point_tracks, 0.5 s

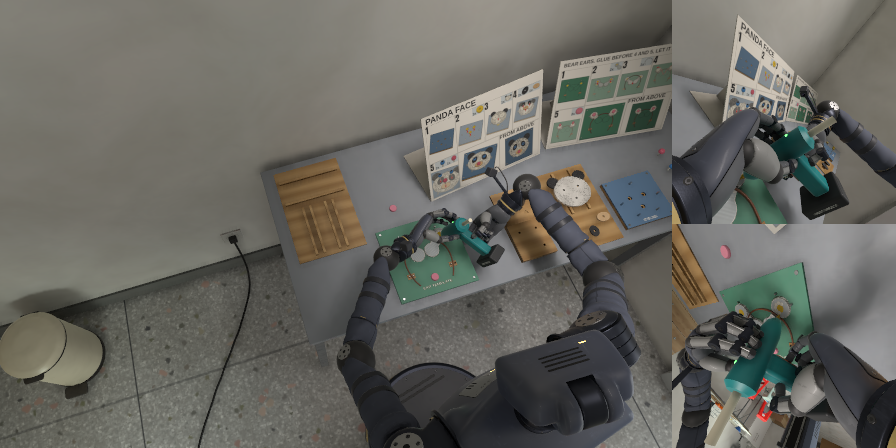R 382 50 1415, -64 72 -28, -16 24 96, 21, tips 17 21 107, 17 71 108, 6 45 63, -10 43 56, -22 42 51. L 343 13 1409, 98 11 14, -7 97 -25, 35, tips 15 -24 124, 20 -74 126, 4 -75 125, -13 -75 121, -28 -71 109. Base. Camera 1440, -1 -40 -92
0: (489.8, 210.9, 1.449)
1: (470.1, 238.8, 1.395)
2: (464.1, 241.7, 1.435)
3: (0.017, 0.021, 0.107)
4: (0.017, 0.071, 0.108)
5: (0.006, 0.045, 0.063)
6: (-0.010, 0.043, 0.056)
7: (-0.022, 0.042, 0.051)
10: (413.8, 223.1, 1.392)
11: (453.8, 236.9, 1.402)
12: (454.0, 218.4, 1.416)
13: (0.015, -0.024, 0.124)
14: (0.020, -0.074, 0.126)
15: (0.004, -0.075, 0.125)
16: (-0.013, -0.075, 0.121)
17: (-0.028, -0.071, 0.109)
base: (0.000, 0.000, 0.000)

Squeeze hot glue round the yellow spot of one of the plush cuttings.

0: (492.6, 208.7, 1.451)
1: (472.0, 237.0, 1.404)
2: (468.1, 238.9, 1.429)
3: (0.018, 0.030, 0.105)
4: (0.018, 0.063, 0.105)
6: (-0.011, 0.044, 0.056)
10: (417.0, 221.1, 1.394)
11: (456.9, 232.4, 1.405)
12: (457.1, 219.0, 1.415)
13: (0.020, -0.065, 0.106)
14: (0.020, -0.049, 0.118)
15: (0.004, -0.064, 0.122)
16: (-0.012, -0.068, 0.120)
17: (-0.028, -0.070, 0.109)
base: (0.000, 0.000, -0.001)
